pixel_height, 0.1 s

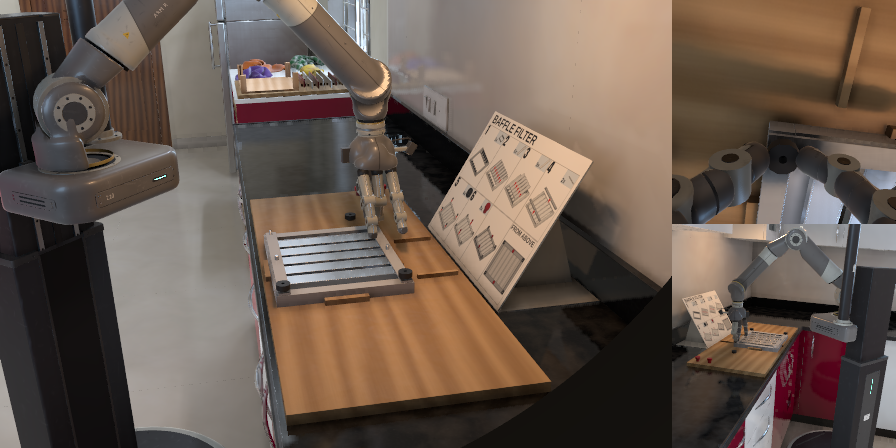R 64 515 1402, 1 100 -3, 26 -3 -96, 19, tips 0 -23 175, 30 108 170, 0 19 178, -30 96 176. Base. Camera 586, -1 36 93, 100 3 0

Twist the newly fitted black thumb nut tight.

R372212072500556500485t500511497i500501499m500484493r500500500 B500500500
